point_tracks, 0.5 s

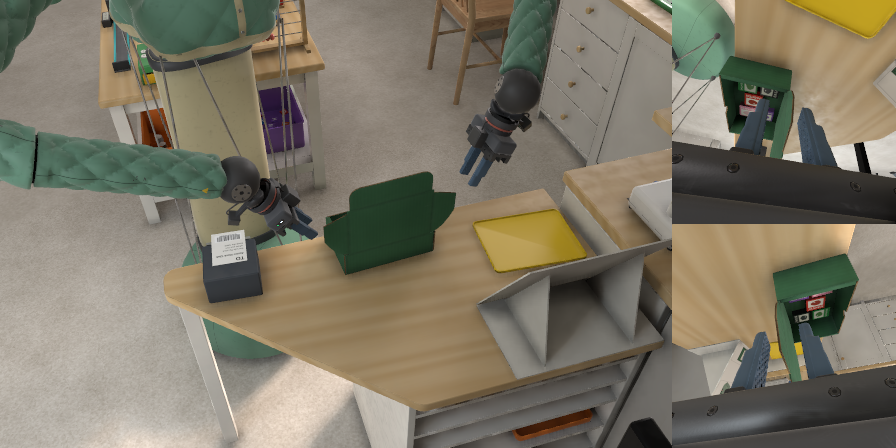R -58 6 1300, 61 42 67, -31 -66 69, 32. L 292 -107 1361, -33 75 57, 30 66 -69, 32. Camera 1068, -5 -72 -69
0: (267.7, 200.0, 1.219)
1: (310.5, 234.1, 1.282)
2: (303.6, 217.5, 1.318)
10: (495.4, 127.7, 1.292)
11: (474.7, 181.3, 1.343)
12: (463.9, 166.9, 1.379)

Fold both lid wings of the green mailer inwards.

0: (269.3, 203.7, 1.218)
1: (314.0, 235.9, 1.279)
2: (306.9, 219.1, 1.315)
10: (483.5, 132.8, 1.269)
11: (461.7, 186.8, 1.319)
12: (451.1, 172.0, 1.354)
